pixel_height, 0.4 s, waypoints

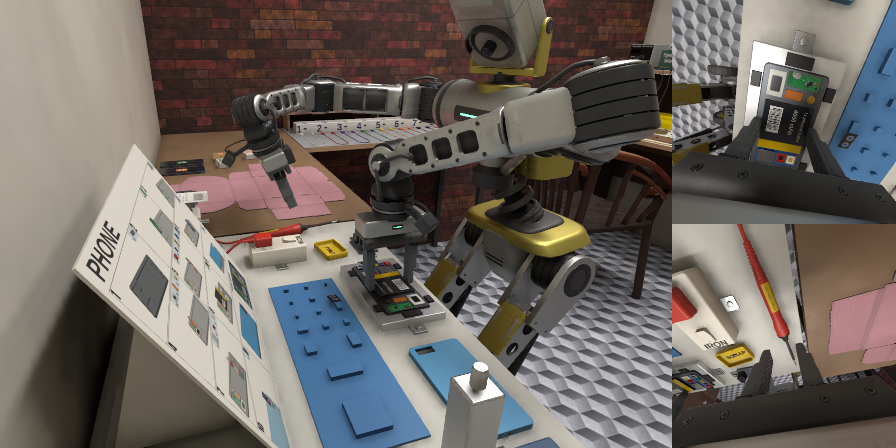R -103 321 913, 33 94 10, -31 0 95, 33. L 94 376 655, 2 100 0, -95 2 -31, 61. Base. Camera 409, 0 39 92, 100 0 0

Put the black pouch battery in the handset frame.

R288198087 L387277032500500500498 B500500500
